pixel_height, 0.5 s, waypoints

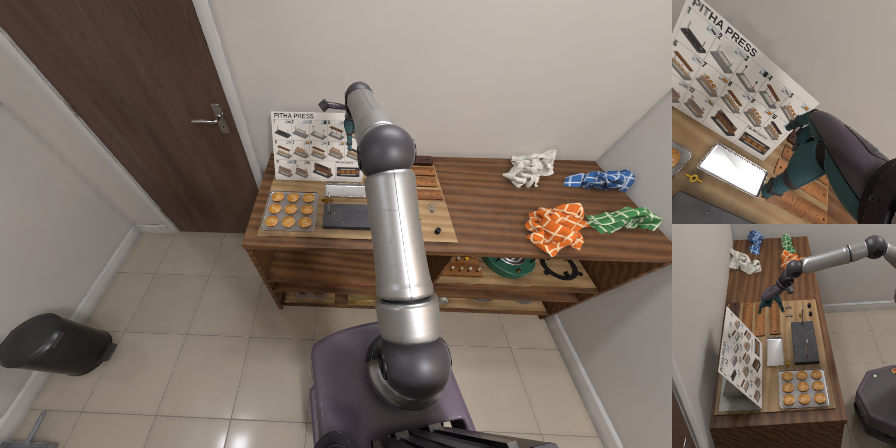R 52 535 812, 0 100 0, 2 0 100, 65, tips 15 -7 124, 16 101 125, 6 44 74, -10 40 66, -21 39 60. Base. Camera 827, 0 80 61, 100 0 0

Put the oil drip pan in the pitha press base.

R347166159500500500499t500500500i500500500m500500501r500500500l500500500
